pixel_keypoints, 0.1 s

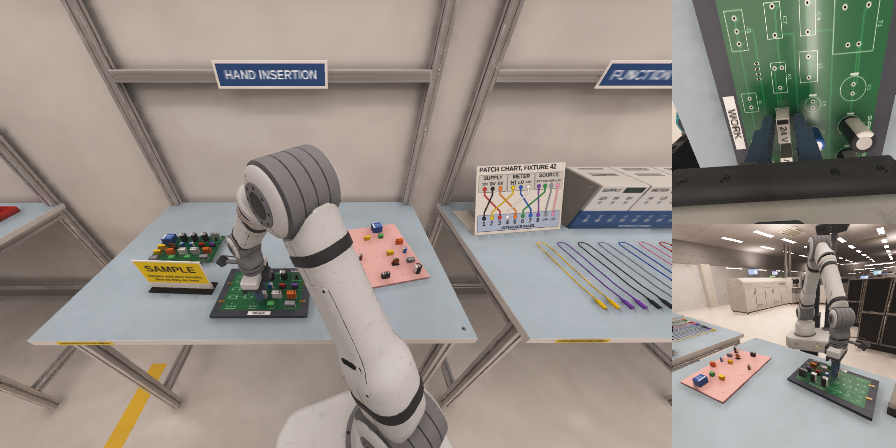R -241 225 727, 0 79 62, 0 -62 79, 20. Base. Head -17 38. Camera 658, 0 -79 -61

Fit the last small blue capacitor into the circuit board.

R416561488423606489426590490 B500500500
